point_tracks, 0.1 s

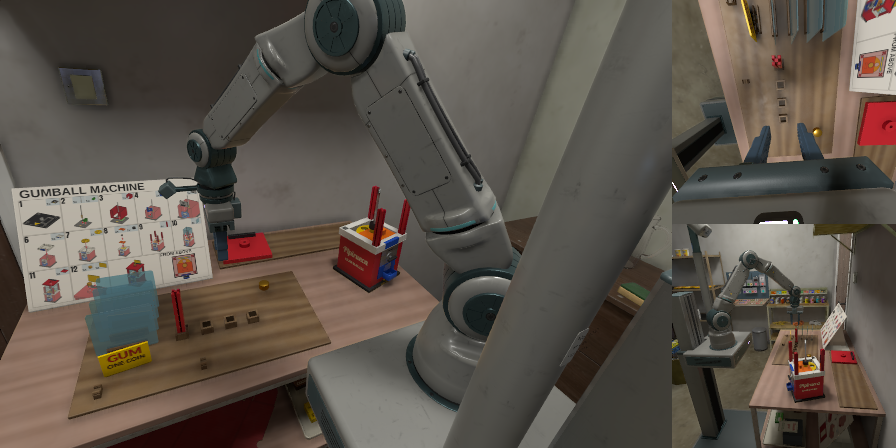R -250 55 712, -9 89 45, -43 -44 79, 37. Base. Camera 615, 9 -89 -45
0: (215.8, 197.5, 0.658)
1: (222.2, 255.2, 0.690)
2: (218.2, 241.9, 0.735)
base: (0.000, 0.000, 0.000)

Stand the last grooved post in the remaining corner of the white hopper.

0: (184.0, 209.1, 0.638)
1: (190.9, 268.0, 0.669)
2: (190.1, 253.3, 0.715)
